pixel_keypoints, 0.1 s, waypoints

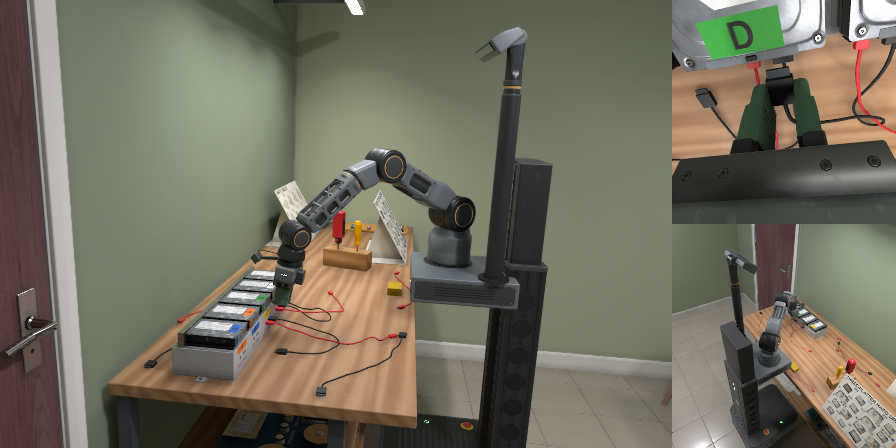R -149 209 1434, -20 95 22, 14 -20 97, 20. Base. Camera 598, 3 -98 -20

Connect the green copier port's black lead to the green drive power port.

R453550500444611507447607494 B500500500
